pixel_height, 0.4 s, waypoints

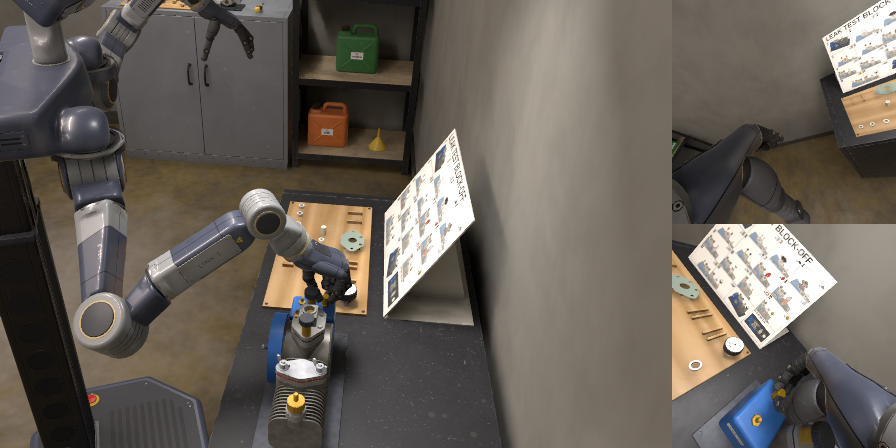R 11 758 918, 2 100 0, 96 -2 27, 5, tips 15 36 124, 23 55 125, 6 57 125, -10 43 56, -22 42 51. L -259 528 1594, 0 100 0, -95 0 -32, 96, tips 15 12 123, 21 -106 124, 4 -106 125, -13 -107 122, -28 -104 102. Base. Camera 887, 2 55 84, 100 -4 0

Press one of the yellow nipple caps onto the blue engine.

R324296124500500500495t501518493i498490496m500490495r500499500l501499501 L226054359500500500500
